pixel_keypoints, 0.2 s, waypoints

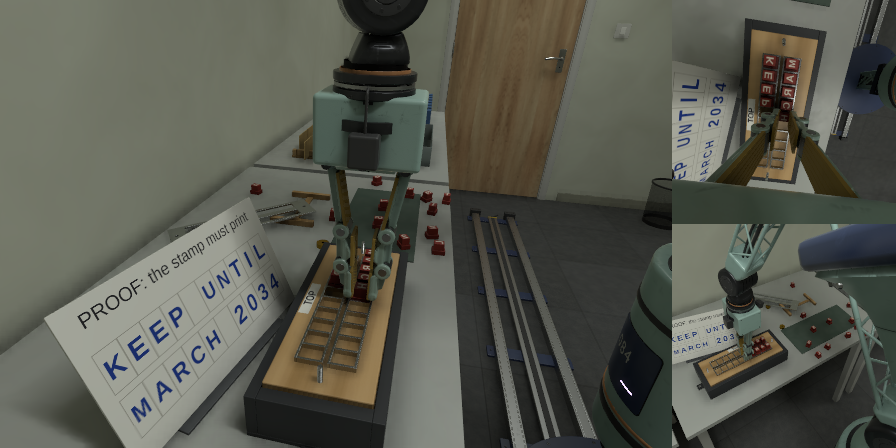R 35 72 562, -3 90 43, 98 12 -18, 18. Base. Camera 413, 3 -90 -43

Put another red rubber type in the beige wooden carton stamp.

R530455501507576502543584499 B500500500
